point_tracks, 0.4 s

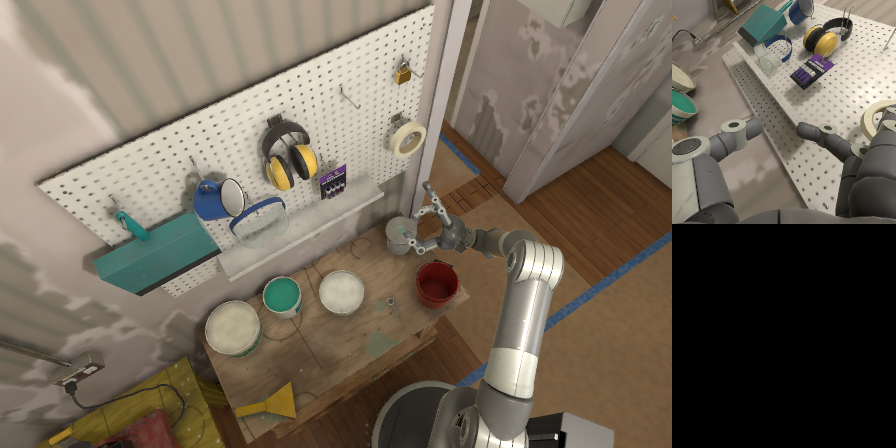R 233 0 1264, -97 -22 -13, 26 -88 -41, 41, tips 0 -39 163, 30 124 157, 0 25 160, -30 124 157. Camera 1519, -6 -48 -87
0: (446.1, 231.4, 1.279)
1: (406.8, 231.4, 1.276)
2: (413.3, 214.3, 1.252)
3: (0.000, -0.039, 0.163)
4: (0.030, 0.124, 0.157)
5: (0.000, 0.025, 0.160)
6: (-0.030, 0.124, 0.157)

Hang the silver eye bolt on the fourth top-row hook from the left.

0: (440.4, 237.1, 1.296)
1: (403.0, 247.8, 1.315)
2: (402.6, 236.2, 1.286)
3: (0.000, -0.028, 0.157)
4: (0.030, 0.125, 0.157)
5: (0.000, 0.024, 0.160)
